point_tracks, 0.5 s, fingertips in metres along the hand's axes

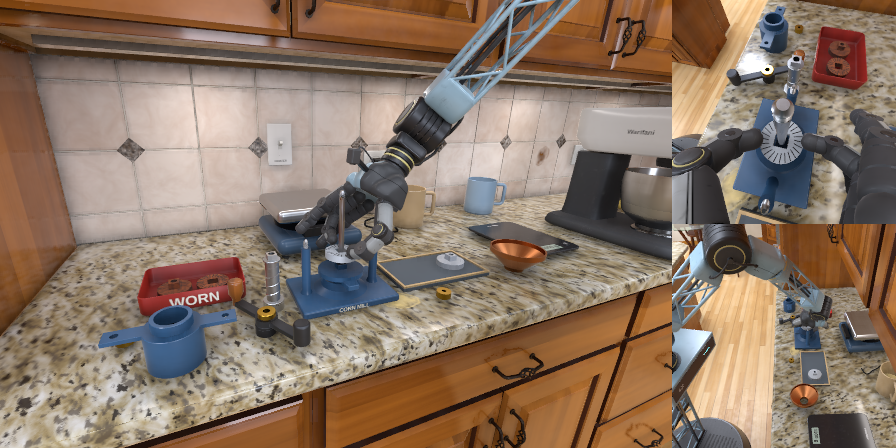R 6 42 595, -56 82 -11, -54 -26 80, 46, tips 0 -38 161, 30 95 176, 0 31 160, -30 94 176. Camera 1234, 2 -95 -31
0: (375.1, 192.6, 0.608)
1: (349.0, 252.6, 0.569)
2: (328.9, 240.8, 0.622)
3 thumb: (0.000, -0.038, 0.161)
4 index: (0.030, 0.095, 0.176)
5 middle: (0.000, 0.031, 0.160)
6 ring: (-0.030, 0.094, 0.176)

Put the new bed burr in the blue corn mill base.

0: (374.8, 196.2, 0.610)
1: (346.4, 254.8, 0.577)
2: (330.9, 245.4, 0.618)
3 thumb: (0.000, -0.021, 0.154)
5 middle: (0.000, 0.007, 0.149)
